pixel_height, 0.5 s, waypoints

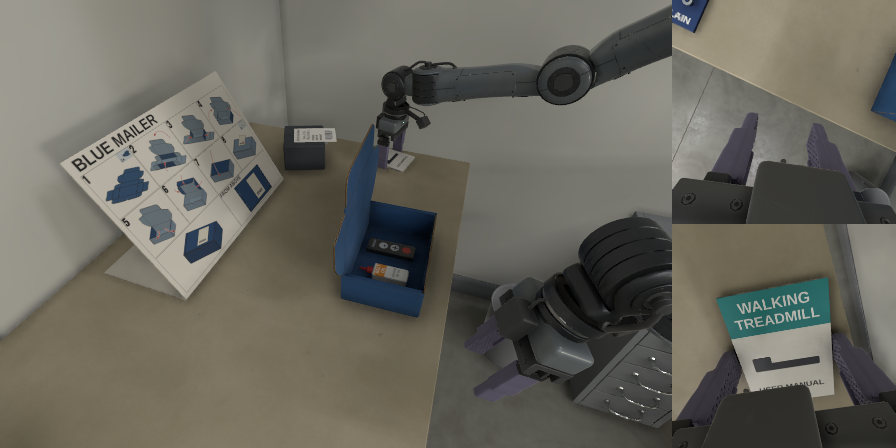R 164 569 952, 0 100 0, 52 0 85, 94. L 191 441 241, -39 92 3, 7 0 100, 51. Base. Camera 582, 1 66 75, 100 -2 0

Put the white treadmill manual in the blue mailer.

R389155012500500500497 L483366141 B500500500
